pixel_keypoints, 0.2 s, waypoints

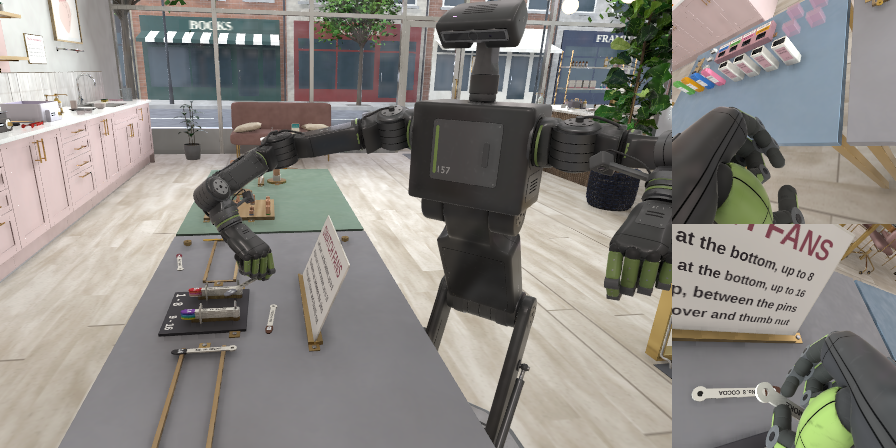R -185 131 1052, -2 95 32, 87 17 -47, 1, tips 17 34 106, 18 57 107, 7 43 67, -10 41 60, -22 41 54. L 395 102 632, -2 95 31, 74 -19 64, 8, tips 17 -30 107, 18 -64 108, 7 -43 74, -10 -40 66, -22 -39 60. Base. Camera 561, 2 -95 -32

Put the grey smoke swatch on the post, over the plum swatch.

R418511495417584494422586497t500503499i500497499m500500501r500500500l500500500 L804490493787610492781618497t500500500i500500500m500500500r500500500l501500500
